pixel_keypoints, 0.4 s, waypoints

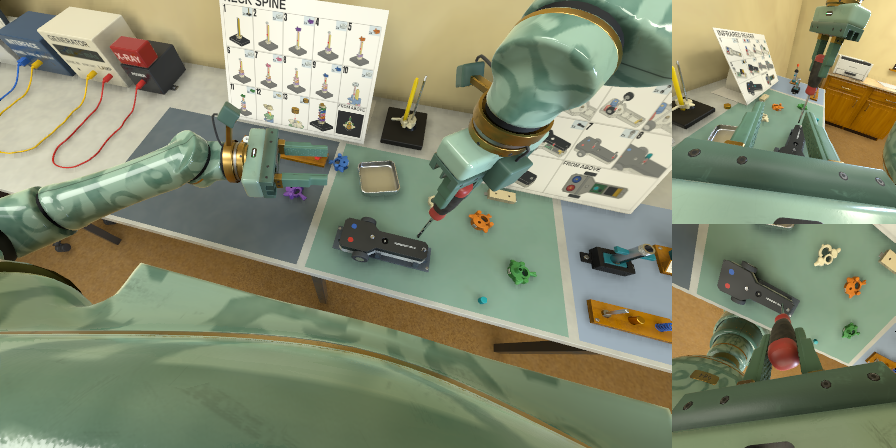R 174 -44 384, 1 44 90, 90 -39 18, 29. L -26 -101 440, 100 2 7, 1 90 -43, 50. Base. Camera 1362, 0 -45 -89

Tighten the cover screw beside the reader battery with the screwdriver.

R673377489619470497630461485 L413407501483434504484388498 B500500500
